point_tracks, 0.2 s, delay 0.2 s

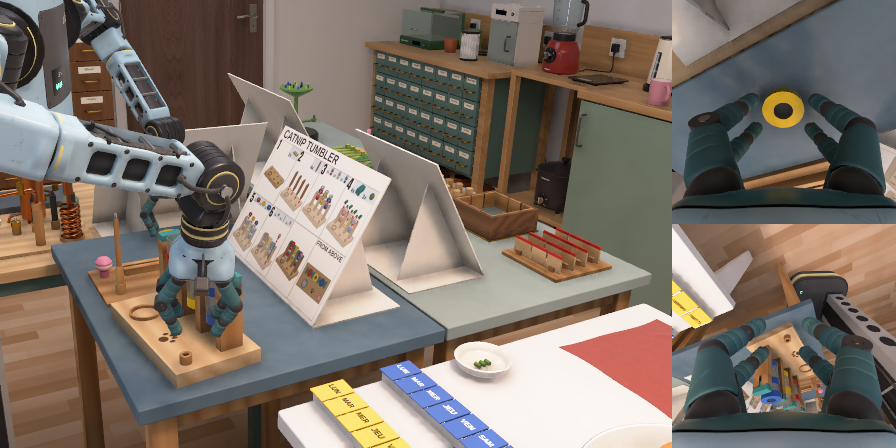R -188 128 1011, -16 85 51, -98 -6 -20, 36, tips 18 -26 131, 19 26 131, -19 26 131, -19 -26 131. L -381 9 1701, -3 93 36, 99 0 10, 50, tips 19 33 131, 19 -33 131, -19 -33 131, -19 33 131. Base. Camera 661, 4 -93 -36
0: (202.3, 243.8, 0.950)
1: (217.1, 318.2, 1.017)
2: (174.8, 316.6, 1.005)
3: (0.018, -0.026, 0.131)
4: (0.019, 0.026, 0.131)
5: (-0.019, 0.026, 0.131)
6: (-0.019, -0.026, 0.131)
10: (165.8, 176.8, 1.658)
11: (183.8, 226.9, 1.705)
12: (152.8, 227.1, 1.698)
13: (0.019, 0.033, 0.131)
14: (0.019, -0.033, 0.131)
15: (-0.019, -0.033, 0.131)
16: (-0.019, 0.033, 0.131)
base: (0.000, 0.000, 0.000)

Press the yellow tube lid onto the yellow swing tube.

0: (202.1, 243.9, 0.950)
1: (216.8, 318.2, 1.016)
2: (174.7, 316.6, 1.005)
3: (0.018, -0.027, 0.131)
6: (-0.019, -0.025, 0.131)
10: (165.9, 181.2, 1.662)
11: (183.5, 231.1, 1.709)
12: (153.5, 231.3, 1.702)
13: (0.019, 0.030, 0.131)
14: (0.019, -0.030, 0.131)
15: (-0.019, -0.030, 0.131)
16: (-0.019, 0.030, 0.131)
